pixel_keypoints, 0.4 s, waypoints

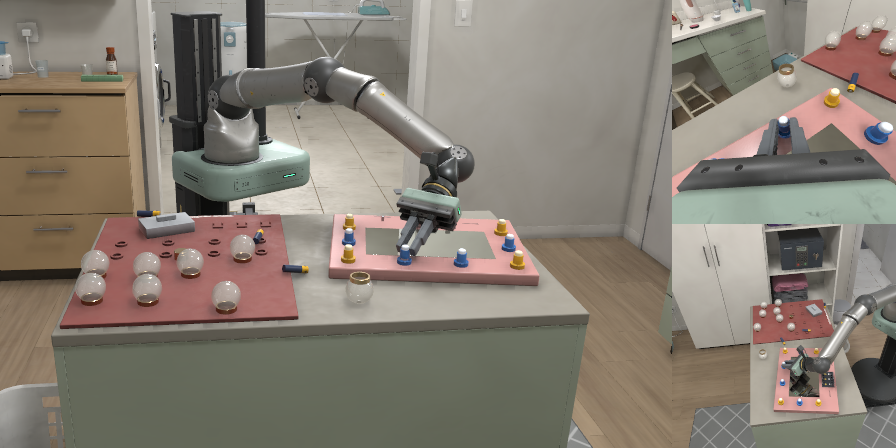R 133 41 1344, -47 72 -51, -85 -21 49, 16. Base. Camera 563, 3 -94 -35

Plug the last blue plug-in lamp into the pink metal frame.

R596477505574548508565544502 B500500500
